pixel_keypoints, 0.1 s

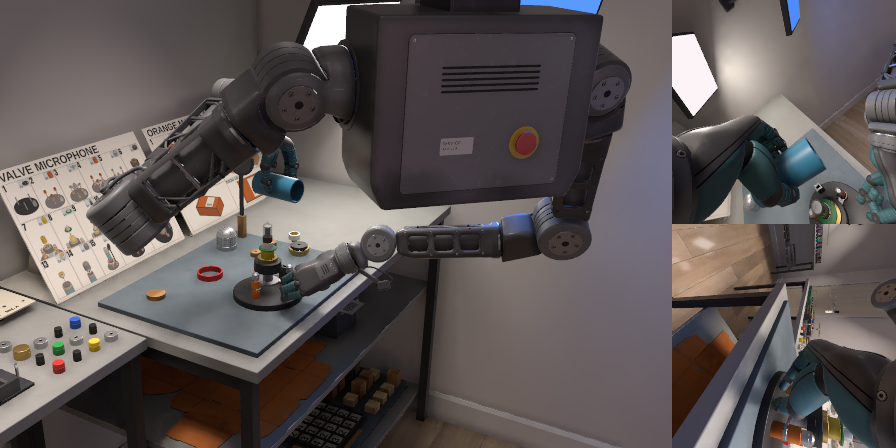R -95 149 1531, -60 37 71, -68 24 -69, 4, tips 14 33 125, 15 61 126, 6 44 74, -10 40 66. L -121 -83 1522, -2 93 37, -56 29 -77, 43, tips 14 -17 124, 23 -75 125, 6 -75 126, -10 -42 56. Base. Camera 738, 3 -93 -37

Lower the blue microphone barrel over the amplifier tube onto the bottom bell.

R488585502461610504451617501t506498500i502501500m500500499r500500500 L448360491433445503450437494t503471493i498515497m500515495r500501501
